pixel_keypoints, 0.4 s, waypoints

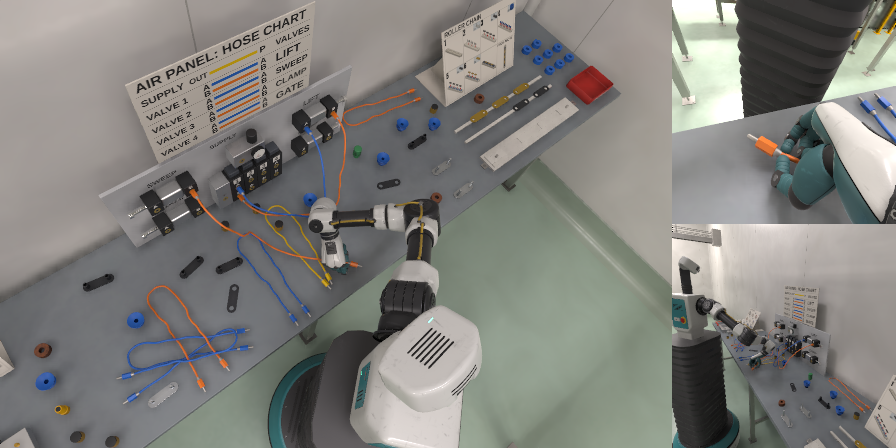R 36 136 1529, 33 42 85, -4 90 -43, 0, tips 18 37 106, 19 53 107, 6 44 70, -10 40 62, -21 40 56. Base. Camera 2301, 11 -42 -90

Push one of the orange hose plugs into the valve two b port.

R499535484511549486511561483t500506497i501494497m500500495r500500496l500500497 B500500500
